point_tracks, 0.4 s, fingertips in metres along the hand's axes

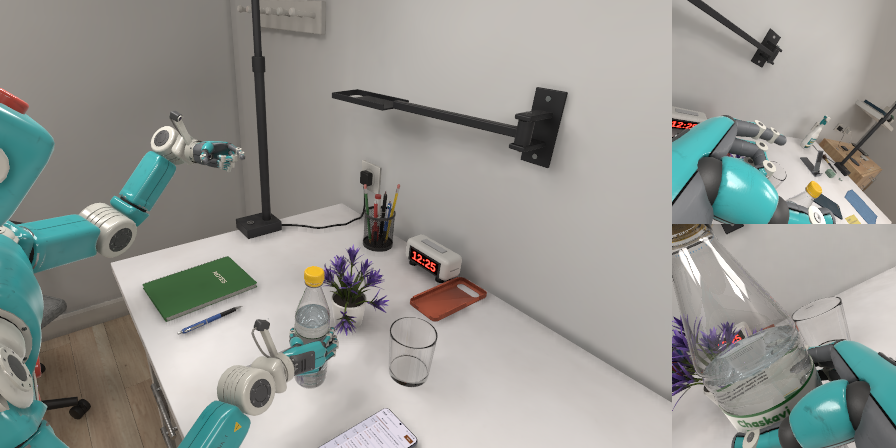R -38 181 730, 3 -25 97, 100 3 -2, 52, tips 10 -1 83, 14 62 84, 3 59 83, -9 60 81, -19 58 72. L -198 -116 778, 37 42 -83, -93 15 -34, 37, tips 10 1 82, 10 -63 83, 4 -29 49, -7 -26 44, -14 -26 39. Camera 1334, 2 -89 -45
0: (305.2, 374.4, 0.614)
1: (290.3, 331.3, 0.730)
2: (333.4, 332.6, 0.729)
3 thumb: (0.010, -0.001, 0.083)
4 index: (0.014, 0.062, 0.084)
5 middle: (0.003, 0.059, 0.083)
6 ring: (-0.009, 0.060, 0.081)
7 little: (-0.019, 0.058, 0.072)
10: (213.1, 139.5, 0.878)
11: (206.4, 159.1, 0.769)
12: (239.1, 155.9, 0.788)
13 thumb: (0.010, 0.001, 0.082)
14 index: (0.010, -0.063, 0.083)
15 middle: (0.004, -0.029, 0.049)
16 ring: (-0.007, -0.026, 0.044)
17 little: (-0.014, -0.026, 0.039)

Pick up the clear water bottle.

0: (293.0, 367.8, 0.590)
1: (283.0, 324.9, 0.706)
2: (318.2, 325.8, 0.706)
3 thumb: (0.009, 0.036, 0.077)
4 index: (0.013, 0.045, 0.085)
5 middle: (0.003, 0.046, 0.081)
6 ring: (-0.008, 0.053, 0.080)
7 little: (-0.019, 0.056, 0.073)
10: (213.7, 139.6, 0.878)
11: (208.9, 159.0, 0.770)
12: (237.8, 156.2, 0.788)
13 thumb: (0.010, 0.000, 0.082)
14 index: (0.010, -0.060, 0.083)
16 ring: (-0.007, -0.026, 0.043)
